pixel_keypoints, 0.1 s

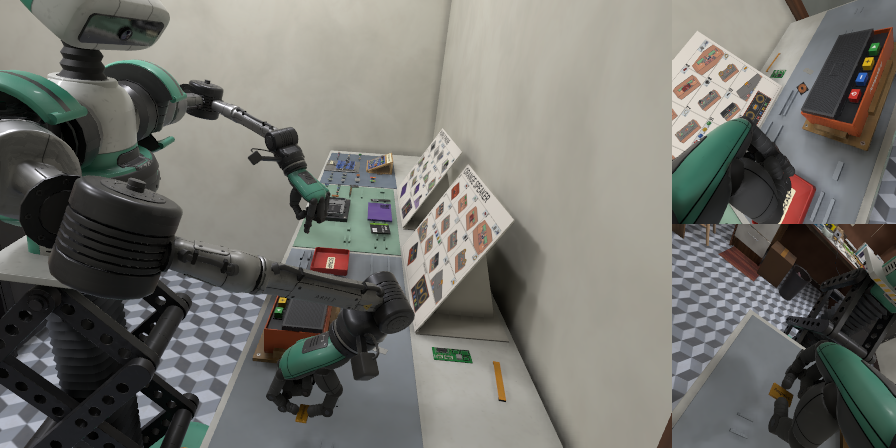R -48 277 658, -5 93 37, -99 -10 11, 4, tips 18 32 107, 19 59 108, 6 44 63, -10 41 57, -21 41 51. L -70 9 1089, -5 93 37, -77 -27 58, 0, tips 21 -44 81, 17 -48 125, 6 -44 74, -10 -40 66, -22 -39 60. Base. Camera 1347, 5 -93 -37

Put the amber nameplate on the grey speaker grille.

R468678500473781500460777500t500504497i501495497m500501499r500501499l500500500 L471433500t500500500i499499500m500500500r500500500l500500500 B500500500
